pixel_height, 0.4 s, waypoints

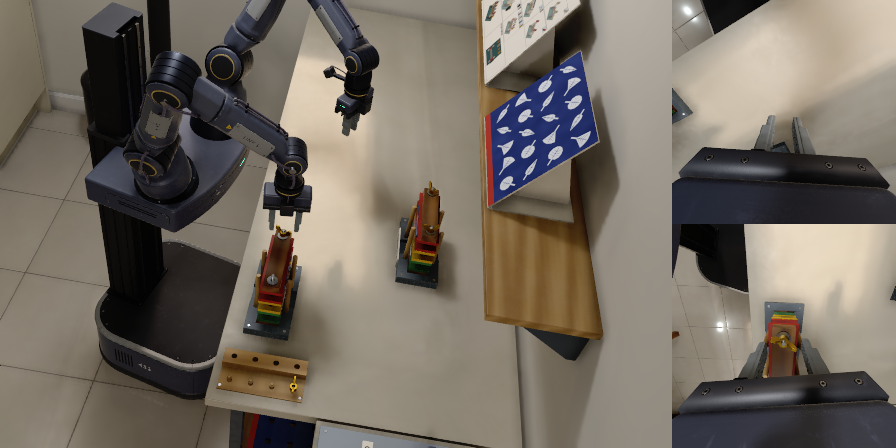R 43 1322 1234, 0 100 0, 100 0 2, 49. L 204 1293 1591, 0 100 0, 60 0 80, 24. Base. Camera 1535, 9 72 68, 99 -13 0

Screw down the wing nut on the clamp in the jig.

R283223215500405500500 L349127242500500500500 B500500499
